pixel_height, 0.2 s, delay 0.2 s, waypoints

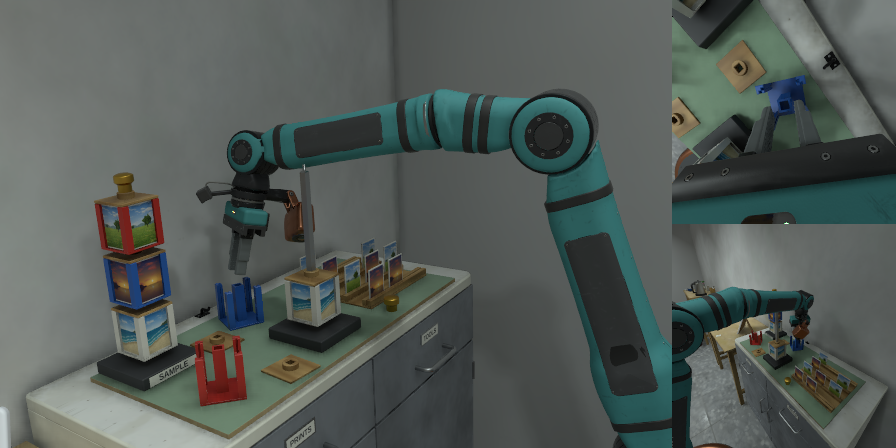R -216 396 1207, -23 97 -13, -48 0 88, 27. Camera 520, -1 26 97, 100 6 0

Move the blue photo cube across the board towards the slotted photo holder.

R236270113500500500500
